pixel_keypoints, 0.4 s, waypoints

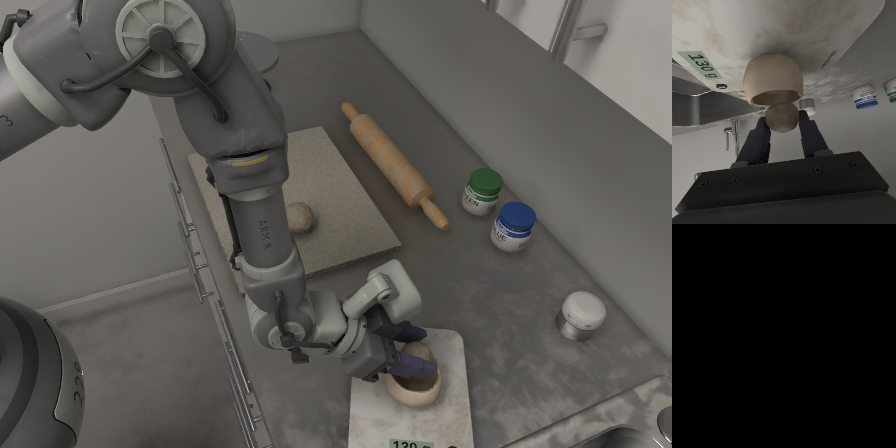R 110 171 741, 77 33 54, -17 -72 68, 41. Camera 756, 5 -69 -72

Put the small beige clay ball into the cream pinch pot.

R514676515586733516575679511
